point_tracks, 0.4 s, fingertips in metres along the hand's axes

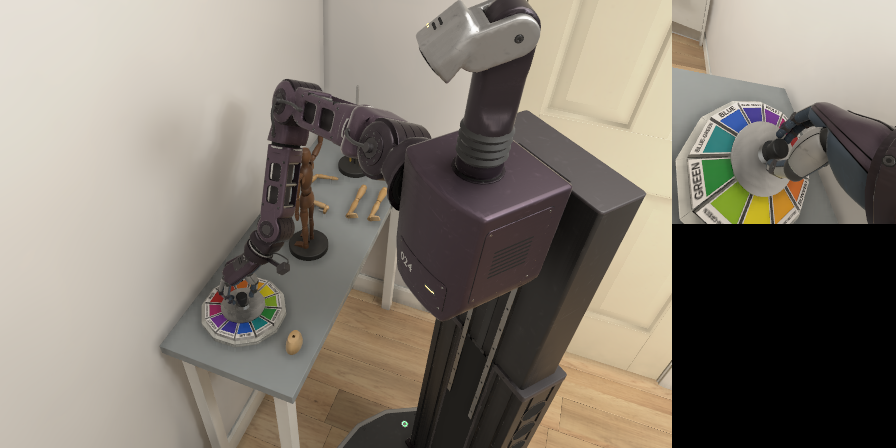R -216 165 1253, 0 72 70, -94 23 -24, 31, tips 13 18 104, 20 61 105, 5 61 105, -8 34 50, -18 34 45. Base. Camera 1042, 0 -72 -69
0: (234.3, 259.7, 1.170)
1: (251.7, 292.1, 1.259)
2: (229.7, 297.9, 1.247)
3 thumb: (0.013, 0.018, 0.104)
4 index: (0.020, 0.061, 0.105)
5 middle: (0.005, 0.061, 0.105)
6 ring: (-0.008, 0.034, 0.050)
7 little: (-0.018, 0.034, 0.045)
base: (0.000, 0.000, 0.000)

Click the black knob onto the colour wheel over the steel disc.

0: (234.0, 258.8, 1.168)
1: (251.7, 291.2, 1.257)
2: (229.2, 297.1, 1.245)
3 thumb: (0.013, 0.017, 0.104)
6 ring: (-0.008, 0.034, 0.054)
7 little: (-0.017, 0.032, 0.049)
